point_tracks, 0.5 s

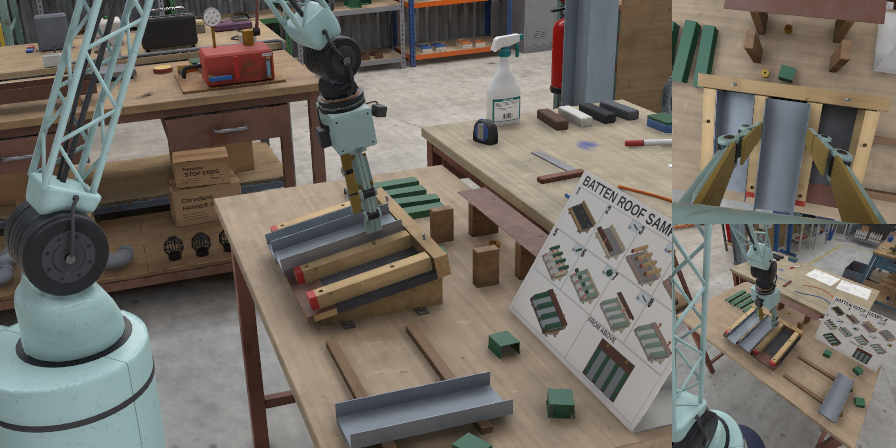R 60 -25 1798, 20 86 48, 28 42 -87, 85. Base. Camera 816, -6 -92 -38
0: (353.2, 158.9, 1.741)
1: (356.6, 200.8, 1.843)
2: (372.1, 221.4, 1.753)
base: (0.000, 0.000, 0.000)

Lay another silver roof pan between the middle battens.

0: (353.9, 161.1, 1.742)
1: (357.8, 204.0, 1.840)
2: (372.0, 222.7, 1.757)
